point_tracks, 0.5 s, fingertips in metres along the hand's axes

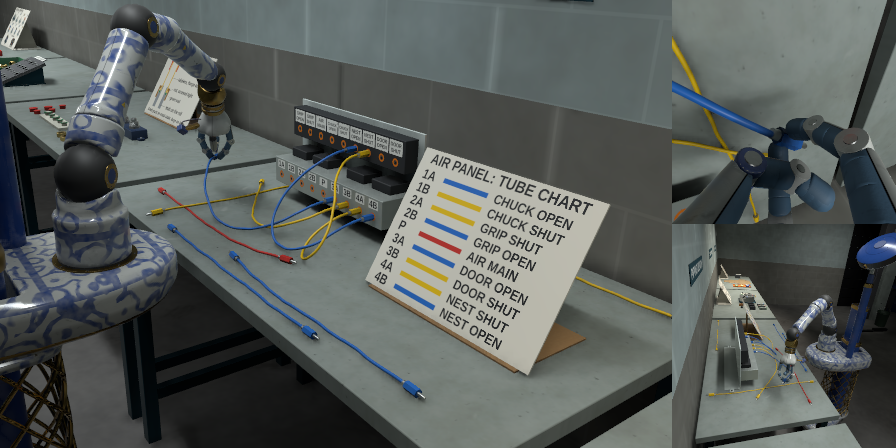R -332 -189 1880, -7 73 68, -3 -68 73, 19, tips 0 28 101, 13 3 145, -10 0 142. Base. Camera 609, 2 -93 -36
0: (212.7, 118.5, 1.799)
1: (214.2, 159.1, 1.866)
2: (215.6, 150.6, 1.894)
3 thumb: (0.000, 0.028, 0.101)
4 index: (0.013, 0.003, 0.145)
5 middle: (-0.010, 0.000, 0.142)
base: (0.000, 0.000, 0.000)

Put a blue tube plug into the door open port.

0: (206.6, 103.5, 1.673)
1: (216.4, 147.2, 1.738)
2: (221.8, 142.2, 1.754)
3 thumb: (0.000, 0.028, 0.102)
4 index: (-0.004, -0.002, 0.135)
5 middle: (0.009, -0.001, 0.132)
